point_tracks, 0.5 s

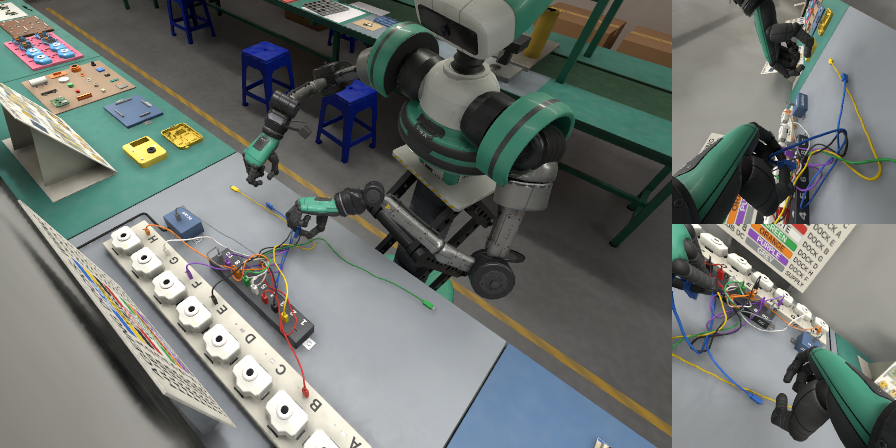R -202 -119 1028, -3 68 73, -71 50 -49, 7, tips 18 31 107, 18 63 108, 6 43 74, -10 40 66, -22 39 60. L -100 25 901, -52 80 30, 84 54 3, 0, tips 17 -36 107, 19 -55 109, 7 -44 63, -10 -42 56, -22 -42 51. Base. Camera 796, 6 -67 -74
0: (258.4, 146.1, 0.940)
1: (267.7, 179.2, 1.034)
2: (260.0, 183.5, 1.021)
3: (0.018, 0.031, 0.107)
4: (0.018, 0.063, 0.108)
5: (0.006, 0.043, 0.074)
6: (-0.010, 0.040, 0.066)
7: (-0.022, 0.039, 0.060)
10: (319.1, 193.5, 0.865)
11: (298.1, 235.3, 0.901)
12: (291.3, 231.0, 0.901)
13: (0.017, -0.036, 0.107)
14: (0.019, -0.055, 0.109)
15: (0.007, -0.044, 0.063)
16: (-0.010, -0.042, 0.056)
17: (-0.022, -0.042, 0.051)
base: (0.000, 0.000, 0.000)

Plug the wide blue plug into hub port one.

0: (259.4, 146.7, 0.941)
1: (267.8, 179.3, 1.037)
2: (260.0, 183.4, 1.024)
7: (-0.021, 0.040, 0.059)
10: (314.8, 205.1, 0.830)
11: (307.9, 250.7, 0.879)
12: (300.0, 250.2, 0.872)
13: (0.020, -0.059, 0.092)
14: (0.024, -0.034, 0.093)
16: (-0.011, -0.042, 0.056)
17: (-0.021, -0.041, 0.052)
